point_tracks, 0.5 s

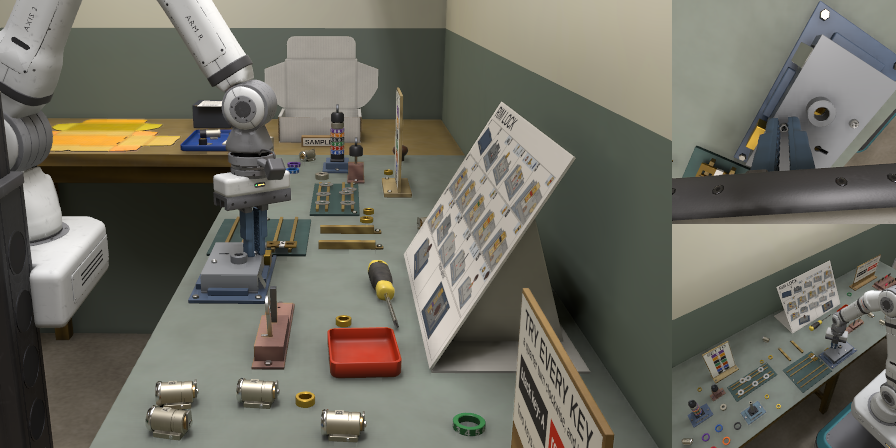R -129 37 1261, 0 96 29, -83 16 -53, 8. Base. Camera 452, 0 -96 -29
0: (251.0, 172.0, 1.226)
1: (261.1, 244.9, 1.268)
2: (245.4, 248.1, 1.254)
base: (0.000, 0.000, 0.000)

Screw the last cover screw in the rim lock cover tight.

0: (251.1, 172.2, 1.226)
1: (258.3, 247.8, 1.256)
2: (248.6, 245.5, 1.267)
